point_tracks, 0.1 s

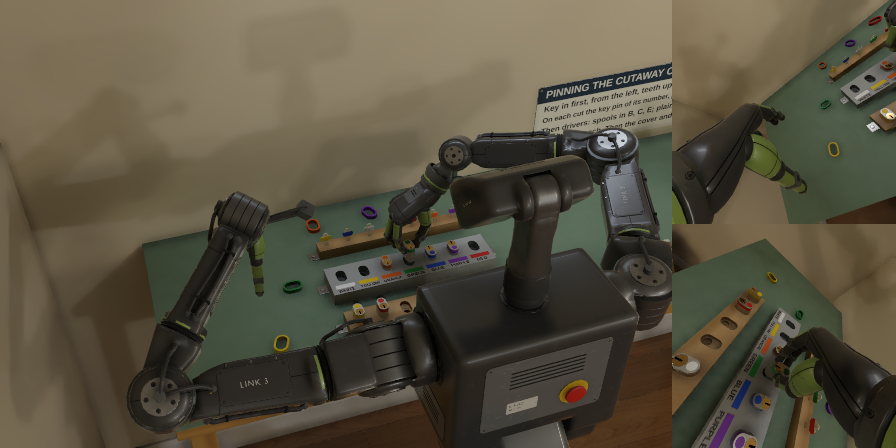R 154 43 1731, 4 78 62, -96 21 -21, 14, tips 15 33 124, 24 61 125, 6 62 125, -10 42 56, -22 41 51. L -149 77 1460, 4 78 62, 29 59 -75, 96, tips 15 12 123, 24 -105 124, 6 -106 125, -10 -40 66, -21 -39 59. Base. Camera 1998, -4 -78 -63
0: (409.3, 197.7, 1.656)
1: (416.0, 241.7, 1.734)
2: (400.7, 245.3, 1.727)
3: (0.015, 0.033, 0.124)
4: (0.024, 0.061, 0.125)
5: (0.006, 0.062, 0.125)
6: (-0.010, 0.042, 0.056)
7: (-0.022, 0.041, 0.051)
10: (243.4, 213.1, 1.385)
11: (258.0, 287.9, 1.416)
12: (244.0, 246.6, 1.504)
13: (0.015, 0.012, 0.123)
14: (0.024, -0.105, 0.124)
15: (0.006, -0.106, 0.125)
16: (-0.010, -0.040, 0.066)
17: (-0.021, -0.039, 0.059)
base: (0.000, 0.000, 0.000)

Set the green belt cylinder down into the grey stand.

0: (409.5, 198.2, 1.656)
1: (413.0, 242.8, 1.733)
2: (404.0, 244.9, 1.729)
3: (0.017, 0.048, 0.119)
4: (0.023, 0.053, 0.122)
5: (0.006, 0.055, 0.122)
7: (-0.021, 0.041, 0.051)
10: (243.5, 213.1, 1.385)
11: (258.1, 287.8, 1.416)
12: (244.1, 246.4, 1.504)
